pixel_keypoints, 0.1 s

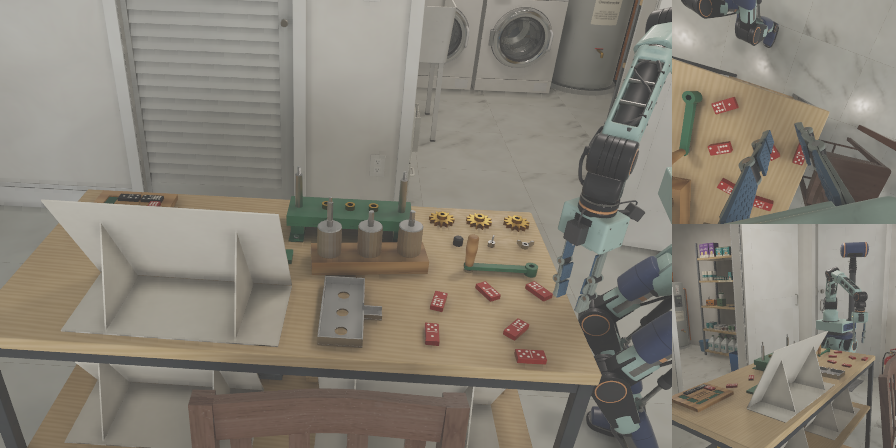R 442 130 1144, -3 85 52, 50 46 -73, 40. Base. Camera 794, 3 -86 -51

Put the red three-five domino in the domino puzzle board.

R731546481707612485725642479 B500500500
